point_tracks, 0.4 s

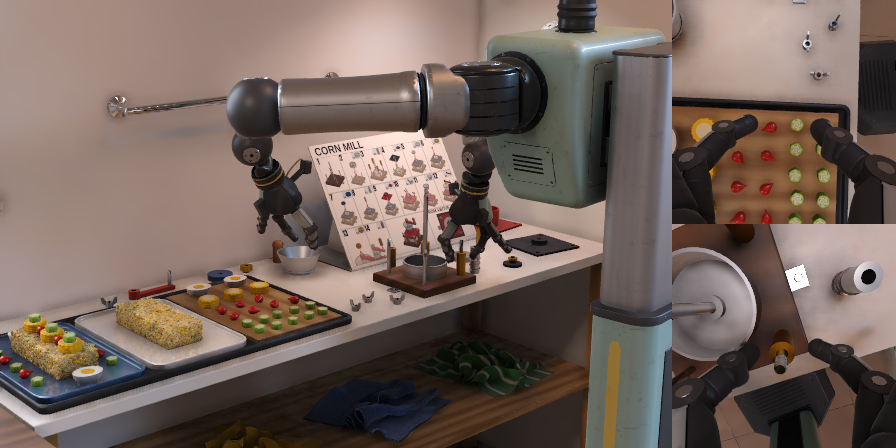R 273 64 2389, -10 87 48, 90 -12 41, 40, tips 0 -30 145, 23 101 131, 0 28 146, -23 101 131. L -67 28 2186, 38 75 55, 63 22 -74, 43, tips 0 32 145, 23 -102 129, 0 -30 146, -23 -103 129. Base. Camera 748, 0 -97 -26
0: (470.4, 203.9, 2.332)
1: (449.5, 254.7, 2.377)
2: (473.2, 251.1, 2.401)
3: (0.000, -0.030, 0.145)
4: (0.023, 0.101, 0.131)
5: (0.000, 0.028, 0.146)
6: (-0.023, 0.101, 0.131)
10: (276.2, 190.8, 2.120)
11: (310.8, 241.0, 2.162)
12: (291.2, 233.5, 2.209)
13: (0.000, 0.032, 0.145)
14: (0.023, -0.102, 0.129)
15: (0.000, -0.030, 0.146)
16: (-0.023, -0.103, 0.129)
base: (0.000, 0.000, 0.000)

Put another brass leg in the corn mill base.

0: (465.7, 192.3, 2.333)
1: (444.7, 243.3, 2.378)
2: (468.7, 239.8, 2.402)
3: (0.000, -0.029, 0.145)
4: (0.023, 0.102, 0.130)
6: (-0.023, 0.103, 0.129)
10: (276.2, 190.8, 2.120)
11: (311.0, 241.0, 2.162)
12: (291.2, 233.4, 2.209)
14: (0.023, -0.102, 0.130)
